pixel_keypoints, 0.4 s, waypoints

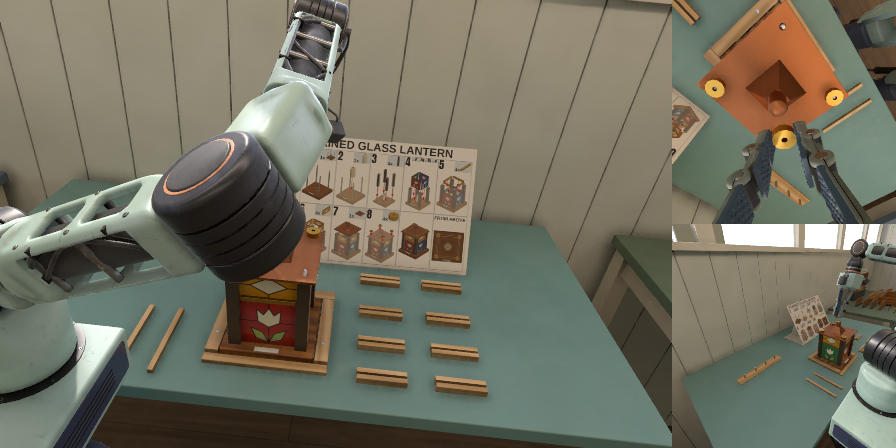R -108 -50 773, -30 75 58, -46 42 -78, 25. Base. Camera 657, 8 -85 -51

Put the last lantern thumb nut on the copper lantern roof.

R482424471461510458456519481
